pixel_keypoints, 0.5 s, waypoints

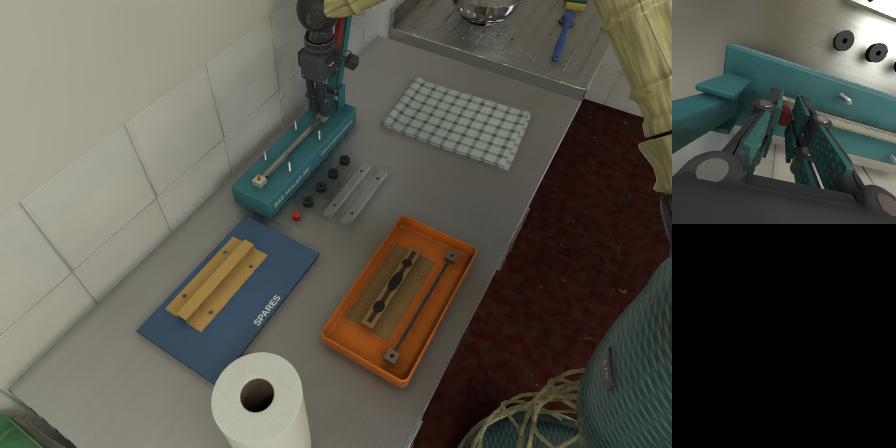R -33 -281 1160, 1 62 78, -52 67 -53, 15. Base. Camera 832, -1 -62 -78

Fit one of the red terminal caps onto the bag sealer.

R483255504487318500483326507 B500500500
